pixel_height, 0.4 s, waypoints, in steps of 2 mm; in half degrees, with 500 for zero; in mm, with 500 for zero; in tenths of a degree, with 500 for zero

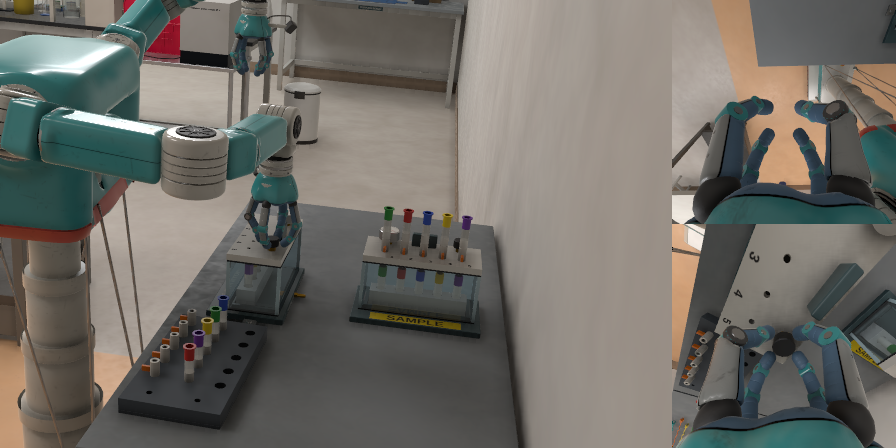R -70 587 1448, 1 100 0, 94 -1 -33, 32, tips 0 -23 123, 22 0 123, 0 23 123, -23 0 123. L -167 386 1988, -1 100 0, 59 0 -81, 36, tips 0 25 123, 25 0 123, 0 -25 123, -25 0 123. Base. Camera 1555, 3 36 93, 100 -8 0

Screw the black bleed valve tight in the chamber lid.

R271237484500504500490t500505500i496500501m500495500r505500500 L251068585500500500499t500500500i500500500m500500500r500500500 B500500500
